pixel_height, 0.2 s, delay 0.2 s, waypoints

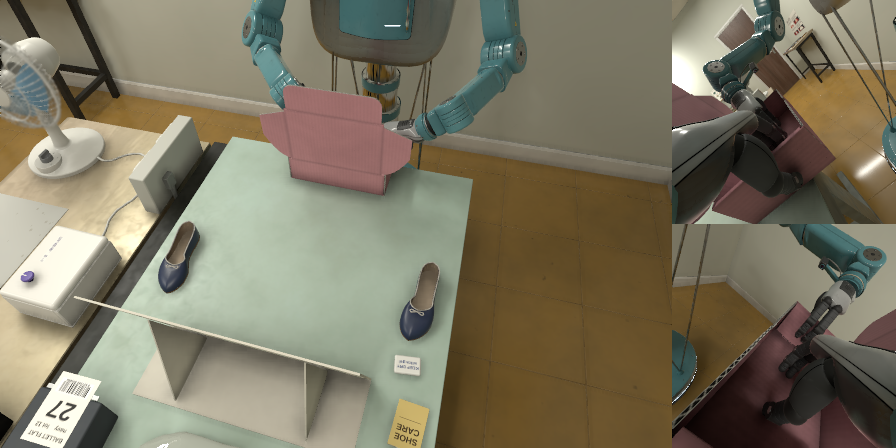R -19 832 914, 3 100 4, 96 -2 -28, 50, tips 15 15 124, 21 79 125, 4 79 125. L 113 810 886, -20 98 5, 94 21 -28, 36, tips 15 -22 124, 21 -73 125, 4 -73 125. Base. Camera 850, -2 78 63, 100 3 0

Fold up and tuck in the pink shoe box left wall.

R336157008501500501501t498503500i500500500m500506502 L387155038500500500483t500495500i500504500m500504499 B500500500
